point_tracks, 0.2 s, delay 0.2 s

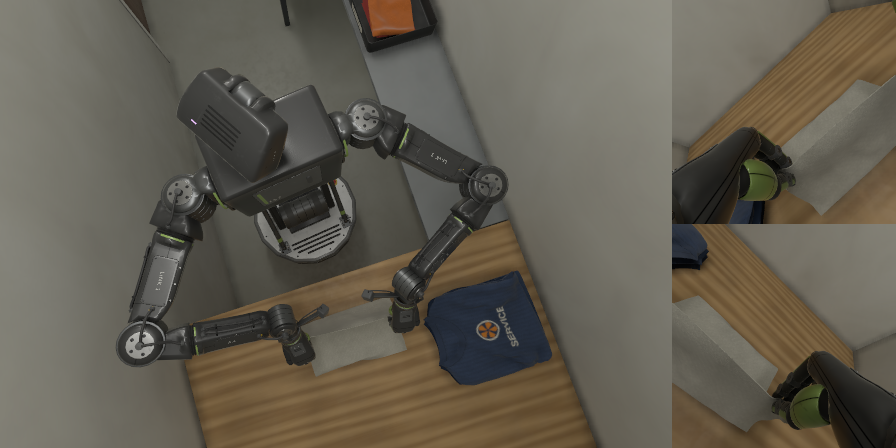R -88 344 1040, -5 10 99, 37 92 -8, 0, tips 16 38 125, 22 50 126, 5 45 124, -13 47 122, -28 49 109. L 169 268 1057, -4 9 100, -13 -99 8, 0, tips 17 -43 125, 24 -53 126, 6 -47 126, -13 -47 122, -28 -49 109. Base. Camera 1218, 0 -13 -99
0: (303.3, 351.3, 0.921)
1: (303.6, 337.7, 1.041)
2: (306.1, 344.2, 1.039)
3: (0.016, 0.038, 0.125)
4: (0.022, 0.050, 0.126)
5: (0.005, 0.045, 0.124)
6: (-0.013, 0.047, 0.122)
7: (-0.028, 0.049, 0.109)
10: (401.0, 320.7, 0.937)
11: (391.3, 309.9, 1.057)
12: (392.3, 316.7, 1.056)
13: (0.017, -0.043, 0.125)
14: (0.024, -0.053, 0.126)
15: (0.006, -0.047, 0.126)
16: (-0.013, -0.047, 0.122)
17: (-0.028, -0.049, 0.109)
base: (0.000, 0.000, 0.000)

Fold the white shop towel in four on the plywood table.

0: (307.6, 363.6, 0.928)
1: (306.3, 345.8, 1.048)
2: (308.9, 352.3, 1.048)
3: (0.020, 0.076, 0.106)
4: (0.019, 0.029, 0.115)
5: (0.005, 0.038, 0.120)
10: (404.0, 333.2, 0.944)
11: (393.8, 318.3, 1.064)
12: (394.6, 325.0, 1.064)
13: (0.019, -0.079, 0.105)
14: (0.019, -0.032, 0.116)
15: (0.005, -0.037, 0.120)
